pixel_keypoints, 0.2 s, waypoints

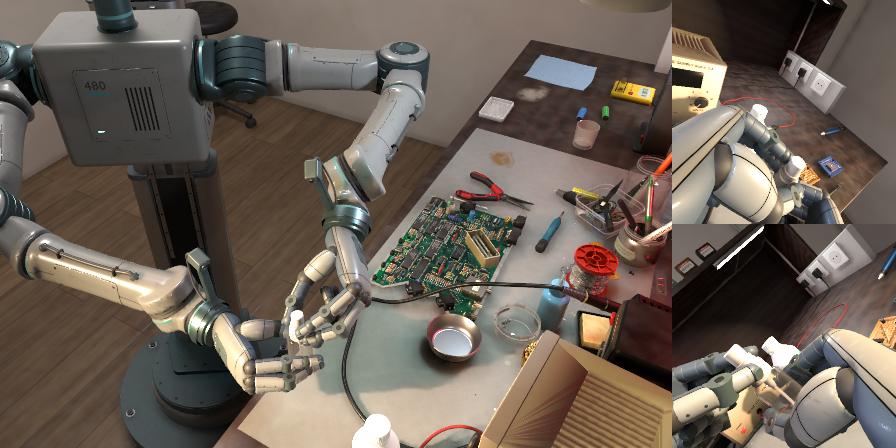R -30 163 720, 100 1 6, 4 65 -76, 15, tips 15 30 122, 24 64 123, 6 57 123, -9 31 79, -18 32 71. L -43 122 692, -68 72 -13, -64 -51 57, 16, tips 15 -32 122, 23 -61 122, 6 -65 122, -8 -29 64, -17 -31 56. Camera 694, 0 -76 -65

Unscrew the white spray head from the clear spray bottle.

R380692500476677498476707502t500503499i500498499m500496500r500500500l501501500 L530542500458640494468656506t502484494i499507498m499510496r500500499l501500501
